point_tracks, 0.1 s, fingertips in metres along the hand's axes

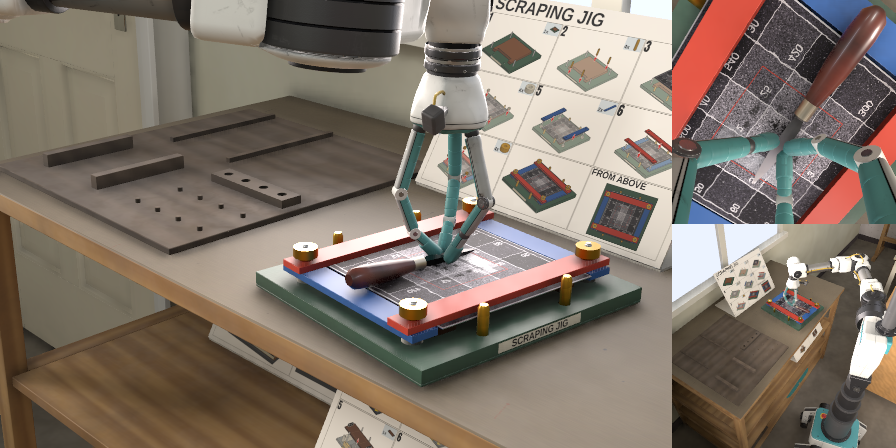R 118 30 1198, -2 94 34, -67 -26 69, 4, tips 0 -12 199, 2 5 198, -7 5 198. Base. Camera 508, 0 -93 -36
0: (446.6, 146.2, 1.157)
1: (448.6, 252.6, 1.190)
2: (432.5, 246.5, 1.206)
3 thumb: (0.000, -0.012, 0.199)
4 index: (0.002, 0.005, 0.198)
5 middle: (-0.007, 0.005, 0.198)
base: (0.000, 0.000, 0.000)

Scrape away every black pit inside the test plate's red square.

0: (466.2, 157.5, 1.131)
1: (463.8, 265.8, 1.164)
2: (453.5, 259.4, 1.181)
3 thumb: (0.000, -0.006, 0.198)
4 index: (-0.003, -0.001, 0.196)
5 middle: (-0.002, 0.002, 0.197)
base: (0.000, 0.000, 0.001)
